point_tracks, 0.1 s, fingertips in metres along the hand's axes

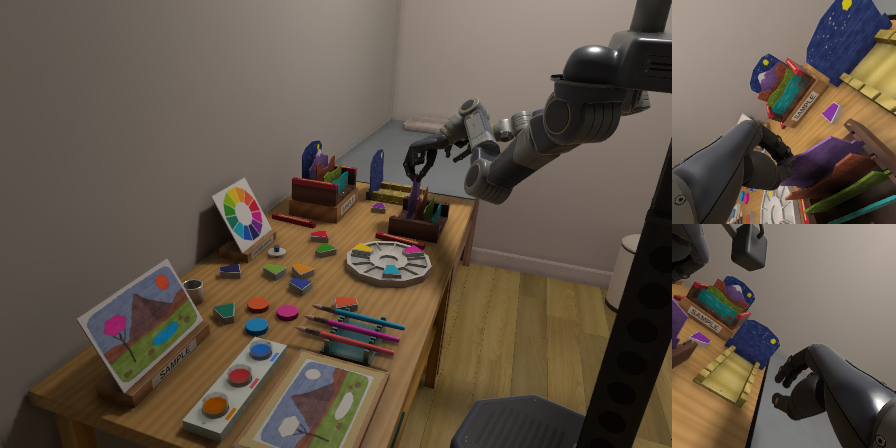R 389 -226 1694, -49 71 51, -80 -60 7, 13, tips 15 33 125, 24 61 125, 7 61 125, -10 41 66, -21 39 60. L 234 -135 1476, -24 97 7, 94 25 -24, 0, tips 15 -41 124, 24 -53 125, 6 -55 125, -10 -43 56, -22 -42 51. Base. Camera 621, 4 -91 -41
0: (474.6, 126.1, 1.633)
1: (455.9, 158.1, 1.693)
2: (447.8, 152.2, 1.695)
3 thumb: (0.015, 0.033, 0.125)
4 index: (0.024, 0.061, 0.125)
5 middle: (0.007, 0.061, 0.125)
6 ring: (-0.010, 0.041, 0.066)
7 little: (-0.021, 0.039, 0.060)
10: (425.9, 135.9, 1.467)
11: (419.0, 177.3, 1.473)
12: (412.3, 175.8, 1.478)
13 thumb: (0.015, -0.041, 0.124)
14 index: (0.024, -0.053, 0.125)
15 middle: (0.006, -0.055, 0.125)
16 ring: (-0.010, -0.043, 0.056)
17 little: (-0.022, -0.042, 0.051)
base: (0.000, 0.000, 0.000)

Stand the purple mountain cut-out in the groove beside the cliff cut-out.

0: (474.6, 126.1, 1.633)
1: (455.9, 158.1, 1.692)
2: (447.8, 152.2, 1.695)
4 index: (0.023, 0.061, 0.125)
5 middle: (0.006, 0.062, 0.126)
7 little: (-0.022, 0.039, 0.059)
10: (425.5, 139.1, 1.471)
11: (418.6, 180.4, 1.478)
12: (411.9, 178.9, 1.482)
13 thumb: (0.017, -0.055, 0.118)
14 index: (0.022, -0.046, 0.123)
15 middle: (0.006, -0.048, 0.122)
16 ring: (-0.011, -0.043, 0.055)
17 little: (-0.021, -0.041, 0.052)
